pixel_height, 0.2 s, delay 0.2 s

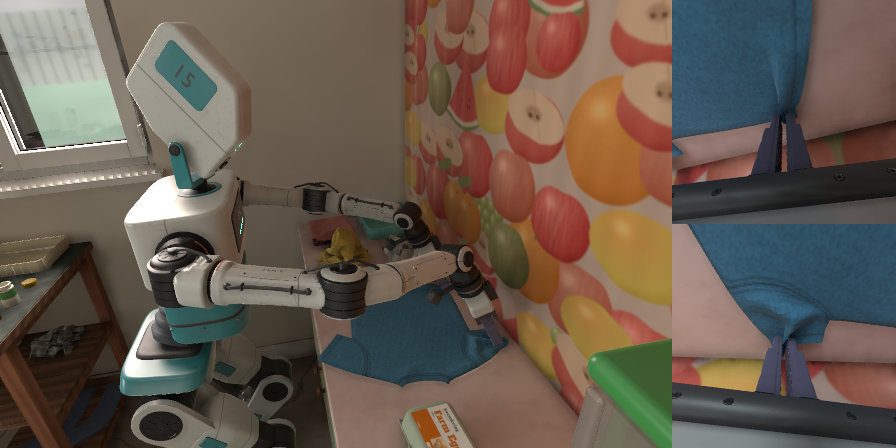R 337 683 741, 43 90 1, 0 0 100, 7. L 273 683 977, 43 90 0, 0 0 100, 7. Base. Camera 701, -3 43 90, 100 8 0

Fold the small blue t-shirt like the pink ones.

R494339012499500501495 L444285014500500500501 B500500500
